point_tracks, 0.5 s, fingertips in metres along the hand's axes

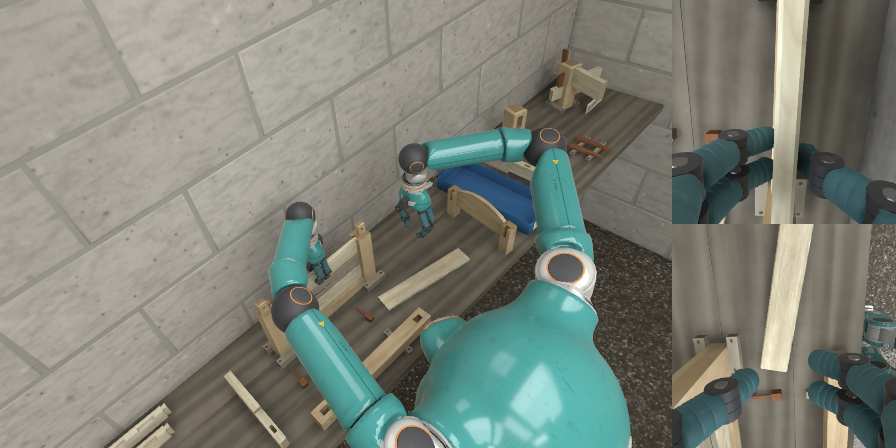R 214 7 1271, 13 69 72, 68 46 -57, 32, tips 0 -25 146, 12 24 147, -12 23 147. L -53 141 1308, 14 69 71, -67 -47 58, 8, tips 0 13 146, 12 -12 146, -12 -12 147. Base. Camera 1219, -14 -68 -72
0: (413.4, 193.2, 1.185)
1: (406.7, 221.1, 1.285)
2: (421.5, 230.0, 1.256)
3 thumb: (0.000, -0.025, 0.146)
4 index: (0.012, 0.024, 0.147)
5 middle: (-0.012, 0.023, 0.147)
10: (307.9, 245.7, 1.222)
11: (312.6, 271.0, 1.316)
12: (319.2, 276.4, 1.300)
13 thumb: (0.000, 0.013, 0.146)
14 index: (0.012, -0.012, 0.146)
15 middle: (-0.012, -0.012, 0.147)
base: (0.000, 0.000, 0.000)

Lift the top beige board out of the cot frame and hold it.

0: (413.4, 193.1, 1.185)
1: (406.7, 221.1, 1.285)
2: (421.5, 230.0, 1.256)
5 middle: (-0.012, 0.024, 0.147)
10: (306.9, 241.9, 1.211)
11: (312.6, 268.5, 1.303)
12: (317.3, 272.3, 1.291)
13 thumb: (0.000, -0.004, 0.137)
14 index: (0.012, -0.001, 0.142)
15 middle: (-0.012, 0.001, 0.141)
